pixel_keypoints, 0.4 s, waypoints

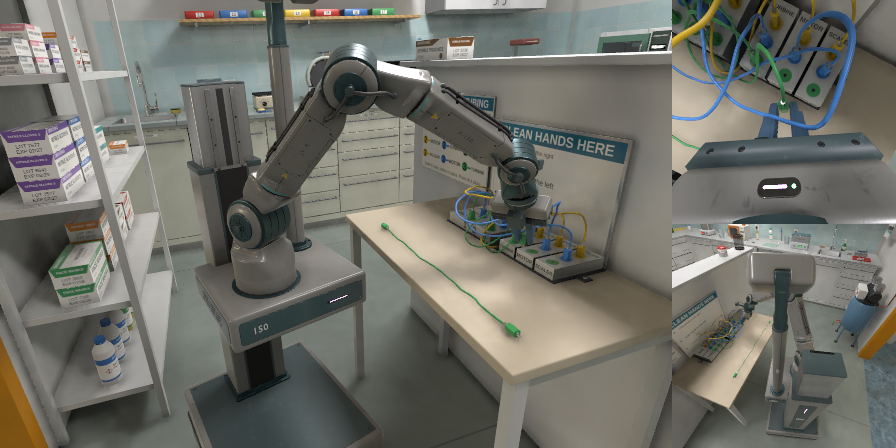R 428 28 917, 37 66 66, 77 17 -61, 16. Base. Camera 1193, -5 -93 -37

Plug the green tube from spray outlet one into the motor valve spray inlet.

R683470543688512537697515546 B500500500
